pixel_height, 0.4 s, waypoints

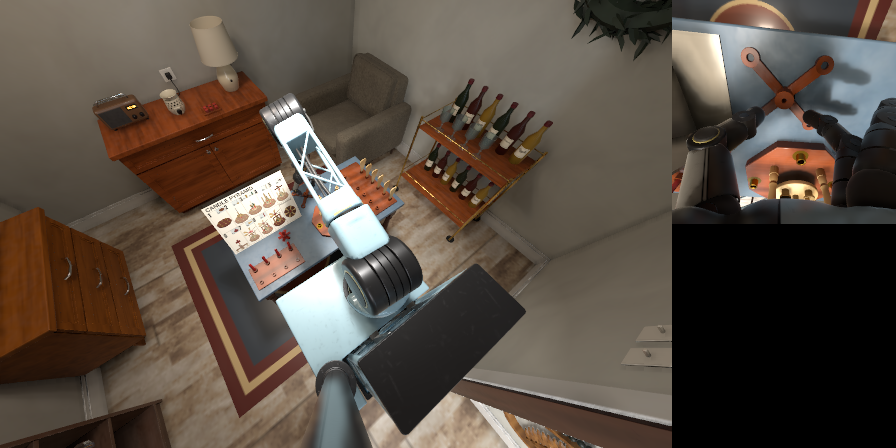R -182 1078 838, 1 100 -3, 79 1 62, 52, tips 0 -39 176, 30 122 159, 0 37 178, -30 125 157. Camera 1150, 0 87 49, 100 0 0

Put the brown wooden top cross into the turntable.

R304189058502505500501t500501500i500503497m500499500r500500500
